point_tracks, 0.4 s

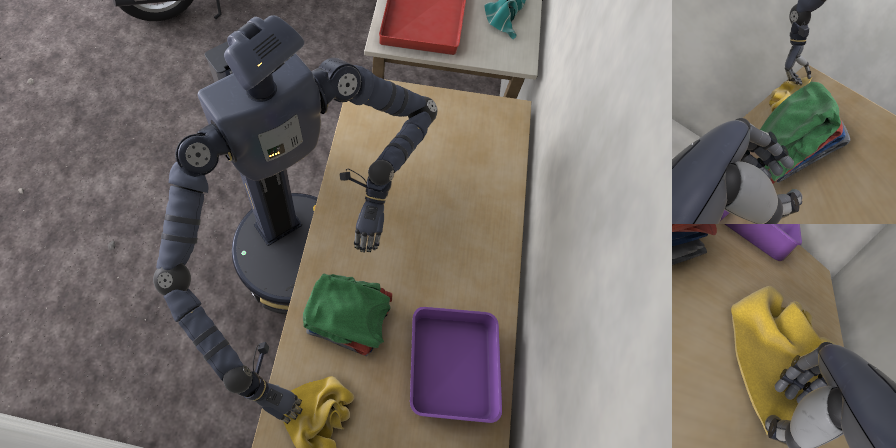R -139 510 1522, 6 47 88, 92 32 -23, 26, tips 15 26 124, 21 67 125, 4 67 125, -13 67 121, -28 68 110. L 78 52 1601, -5 65 76, 26 -72 64, 24, tips 15 -27 124, 21 -67 126, 4 -66 125, -13 -67 122, -27 -69 109. Base. Camera 2382, -2 -45 -89
0: (280.1, 393.4, 1.416)
1: (279.2, 397.8, 1.527)
2: (293.7, 404.2, 1.517)
3: (0.015, 0.026, 0.124)
4: (0.021, 0.067, 0.125)
5: (0.004, 0.067, 0.125)
6: (-0.013, 0.067, 0.121)
7: (-0.028, 0.068, 0.110)
10: (364.3, 214.0, 1.510)
11: (362.5, 234.9, 1.615)
12: (359.0, 245.8, 1.587)
13: (0.015, -0.027, 0.124)
14: (0.021, -0.067, 0.126)
15: (0.004, -0.066, 0.125)
16: (-0.013, -0.067, 0.122)
17: (-0.027, -0.069, 0.109)
base: (0.000, 0.000, 0.000)

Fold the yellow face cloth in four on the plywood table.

0: (281.2, 393.9, 1.419)
1: (282.1, 399.1, 1.529)
2: (292.9, 403.9, 1.521)
3: (0.015, 0.031, 0.124)
4: (0.021, 0.060, 0.125)
5: (0.004, 0.059, 0.125)
6: (-0.013, 0.059, 0.122)
7: (-0.028, 0.059, 0.110)
10: (364.5, 214.3, 1.509)
11: (362.6, 235.2, 1.615)
12: (359.1, 246.1, 1.587)
13: (0.015, -0.026, 0.125)
14: (0.020, -0.067, 0.126)
